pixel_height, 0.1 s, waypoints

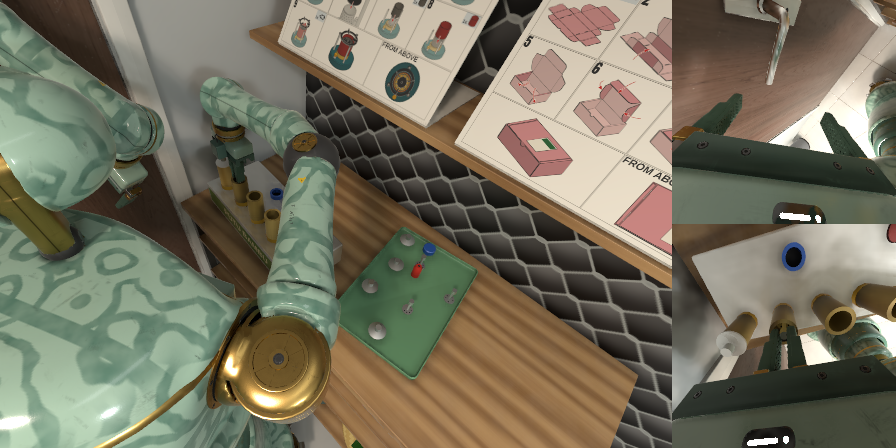R -201 602 653, 0 100 -1, 64 0 -77, 10. L -421 490 502, -63 74 24, 60 65 -47, 110. Base. Camera 772, 6 76 64, 100 -8 0

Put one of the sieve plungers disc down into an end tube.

R237174171499499501490 L100176283500500500500 B500500500
